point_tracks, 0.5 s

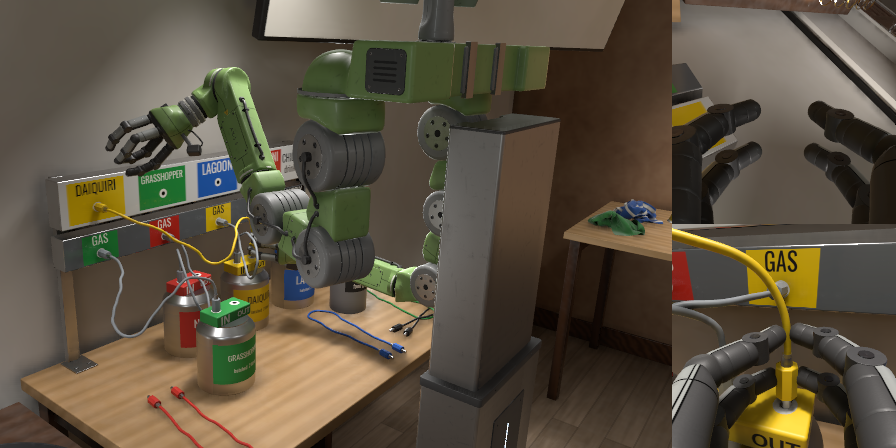R -222 47 1692, -92 -20 34, 38 -28 88, 1, tips 18 -6 146, 18 12 149, -18 15 146, -18 -11 145. L -421 -129 1233, -80 58 -15, -11 -38 -92, 34, tips 19 25 147, 18 -25 147, -18 -25 146, -18 25 146. Base. Camera 767, 4 -96 -28
0: (292.9, 249.6, 1.651)
1: (251.2, 241.5, 1.682)
2: (255.1, 239.1, 1.701)
3: (0.018, -0.006, 0.146)
4: (0.018, 0.012, 0.149)
5: (-0.018, 0.015, 0.146)
6: (-0.018, -0.011, 0.145)
10: (172.4, 123.3, 1.250)
11: (115.6, 150.8, 1.208)
12: (127.2, 163.7, 1.258)
13: (0.019, 0.025, 0.147)
14: (0.018, -0.025, 0.147)
15: (-0.018, -0.025, 0.146)
16: (-0.018, 0.025, 0.146)
base: (0.000, 0.000, 0.000)

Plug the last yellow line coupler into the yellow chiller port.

0: (292.9, 252.3, 1.652)
1: (251.3, 244.1, 1.684)
2: (255.0, 241.8, 1.702)
3: (0.018, 0.031, 0.118)
4: (0.018, -0.042, 0.100)
5: (-0.018, -0.035, 0.107)
6: (-0.018, 0.035, 0.107)
10: (172.4, 123.3, 1.250)
11: (115.6, 150.8, 1.208)
12: (127.1, 163.8, 1.257)
13: (0.019, 0.026, 0.147)
